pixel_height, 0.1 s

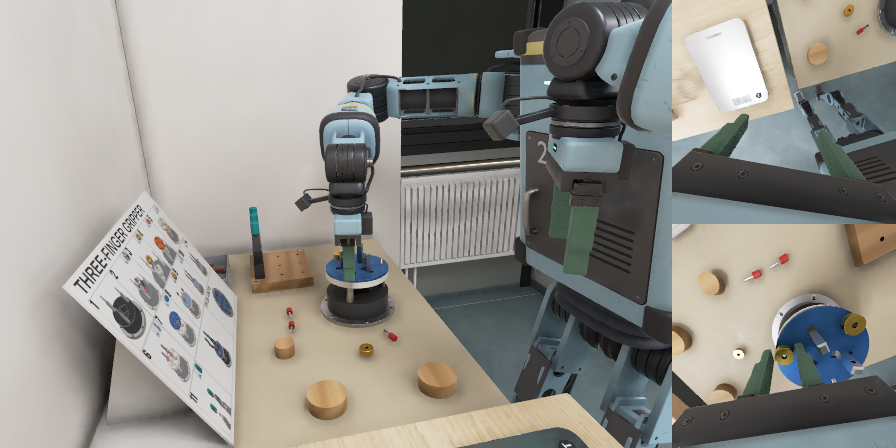R 12 362 762, 0 100 0, 3 0 100, 31. L 250 192 453, 0 100 0, 30 0 95, 94. Base. Camera 473, -1 33 94, 100 4 0

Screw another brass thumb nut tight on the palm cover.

R348269111500442500500 L566242282
